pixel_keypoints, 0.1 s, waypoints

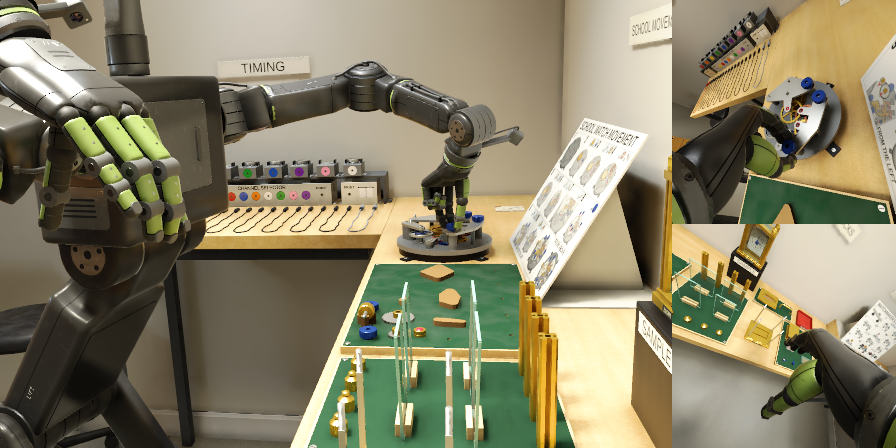R -173 -5 482, 5 98 22, 93 3 -36, 96, tips 15 -12 123, 21 106 124, 4 106 125, -13 107 122, -28 104 102. L 231 -3 1247, 5 98 21, 32 18 -93, 24, tips 15 -27 124, 23 -66 126, 7 -66 125, -10 -40 66, -21 -39 59. Base. Camera 344, -5 -98 -21

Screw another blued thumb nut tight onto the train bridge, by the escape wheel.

R254249500 L613406500619499503610494498t500499500i500502500m500502500r500500500l499501500 B500500500
